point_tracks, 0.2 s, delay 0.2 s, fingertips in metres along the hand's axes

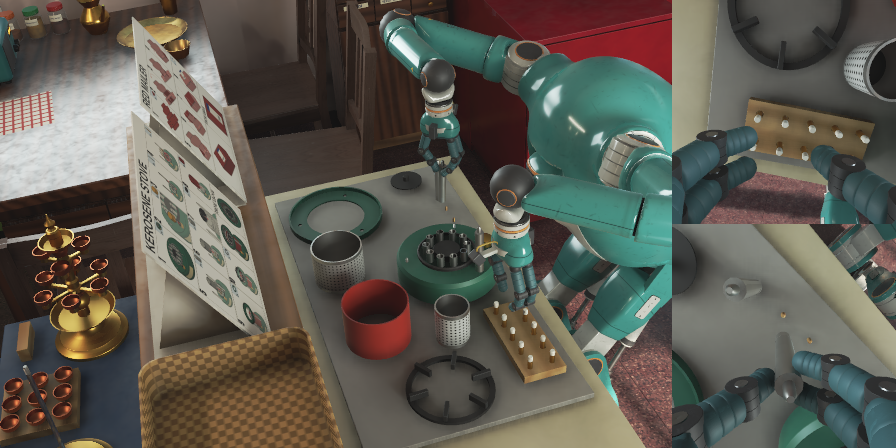R 244 -132 1964, 10 80 59, 88 21 -43, 8, tips 0 -13 145, 12 14 147, -12 11 147. L 315 125 1529, 11 79 60, -39 -52 76, 35, tips 0 27 145, 12 -26 146, -12 -26 147. Base. Camera 1245, -11 -79 -60
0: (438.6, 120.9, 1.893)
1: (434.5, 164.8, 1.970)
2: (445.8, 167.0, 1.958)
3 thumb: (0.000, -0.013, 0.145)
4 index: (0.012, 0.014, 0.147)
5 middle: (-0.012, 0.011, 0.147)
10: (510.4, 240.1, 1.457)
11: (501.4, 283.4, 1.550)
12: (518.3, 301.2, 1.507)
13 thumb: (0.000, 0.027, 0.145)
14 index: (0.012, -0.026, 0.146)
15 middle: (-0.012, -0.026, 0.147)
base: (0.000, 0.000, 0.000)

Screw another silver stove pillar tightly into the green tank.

0: (424.4, 134.1, 1.807)
1: (422.4, 181.3, 1.878)
2: (431.3, 179.9, 1.879)
3 thumb: (0.000, -0.004, 0.142)
4 index: (0.012, 0.006, 0.144)
5 middle: (-0.012, 0.005, 0.144)
10: (510.4, 240.3, 1.457)
11: (501.4, 283.6, 1.549)
12: (518.2, 301.4, 1.507)
